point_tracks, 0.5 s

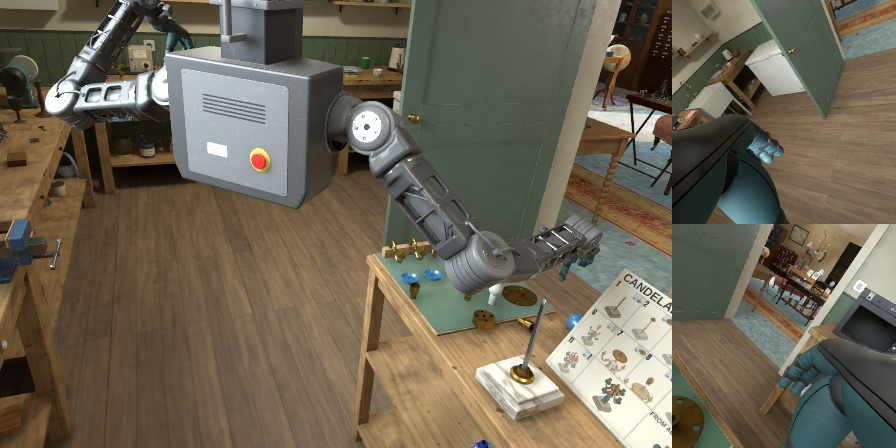R 626 119 1336, 1 77 64, 71 -46 53, 70, tips 15 6 125, 24 90 126, 6 90 125, -10 40 66. L -467 -480 1498, -6 89 46, -44 39 -81, 96, tips 15 12 123, 21 -106 124, 4 -106 125, -13 -107 122. Base. Camera 861, 6 -89 -46
0: (582.8, 233.7, 1.259)
1: (561.3, 276.2, 1.312)
2: (576.8, 259.2, 1.360)
3: (0.015, 0.006, 0.125)
4: (0.024, 0.090, 0.126)
5: (0.006, 0.090, 0.125)
6: (-0.010, 0.040, 0.066)
10: (176.0, 19.9, 1.443)
11: (165.4, 65.4, 1.451)
12: (192.3, 60.5, 1.545)
13: (0.015, 0.012, 0.123)
14: (0.021, -0.106, 0.124)
15: (0.004, -0.106, 0.125)
16: (-0.013, -0.107, 0.122)
base: (0.000, 0.000, 0.000)

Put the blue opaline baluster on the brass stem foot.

0: (575.4, 273.9, 1.260)
1: (560.5, 307.1, 1.341)
2: (589.2, 295.8, 1.338)
3: (0.015, 0.007, 0.125)
4: (0.024, 0.087, 0.126)
5: (0.006, 0.087, 0.125)
10: (175.8, 19.8, 1.443)
11: (165.2, 65.3, 1.451)
12: (192.1, 60.4, 1.545)
